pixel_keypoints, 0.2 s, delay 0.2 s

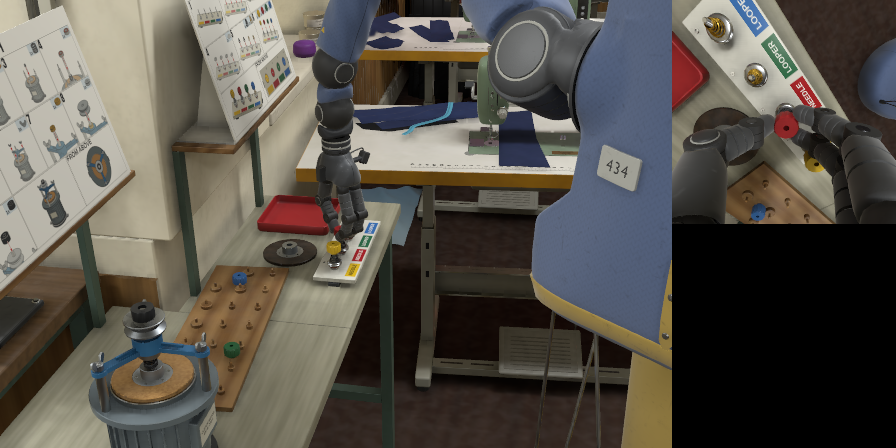R 8 8 1930, 4 90 44, 60 33 -73, 17, tips 0 -21 176, 15 19 178, -15 19 178. Base. Camera 936, -4 -90 -44

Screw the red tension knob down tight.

R502426500505499498503506502t500523489i500483493m500482493 B500500500
